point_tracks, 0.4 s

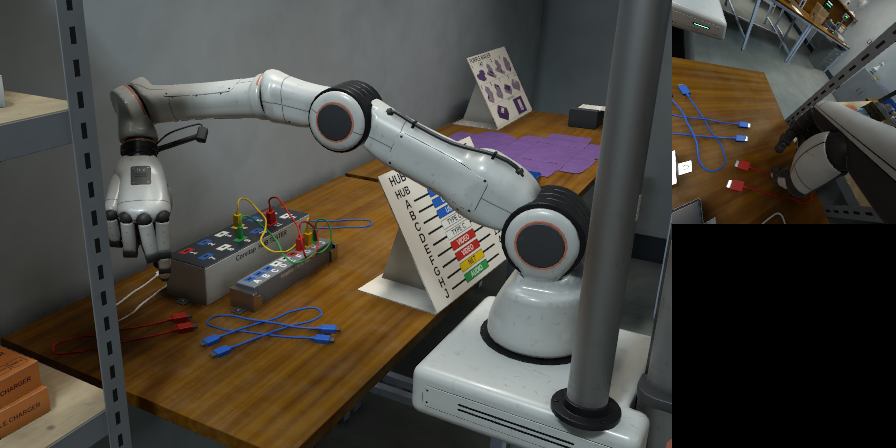R -317 73 1321, -2 92 40, 19 39 -90, 11, tips 21 43 176, 31 89 178, 1 62 105, -14 57 94, -30 56 84. Base. Camera 1560, 1 -93 -36
0: (152.4, 201.3, 1.274)
1: (158.0, 260.0, 1.335)
2: (157.5, 267.7, 1.307)
3: (0.021, 0.043, 0.176)
4: (0.031, 0.089, 0.178)
5: (0.001, 0.062, 0.105)
6: (-0.014, 0.057, 0.094)
7: (-0.030, 0.056, 0.084)
base: (0.000, 0.000, 0.000)

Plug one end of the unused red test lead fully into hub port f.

0: (153.3, 240.6, 1.296)
1: (158.8, 296.5, 1.357)
2: (158.4, 305.0, 1.329)
4: (0.031, 0.090, 0.178)
